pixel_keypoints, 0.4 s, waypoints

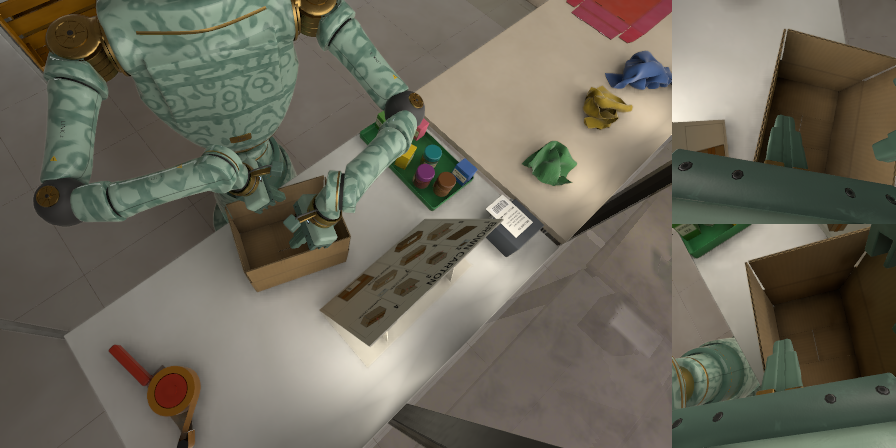R -138 -67 886, 43 18 89, 35 87 -35, 0. L -93 43 838, -50 50 71, -36 -86 35, 0. Base. Camera 1765, 5 -39 -92

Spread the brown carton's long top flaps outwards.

R408425545439442539441451539 L489515516463546513465558513 B500500500
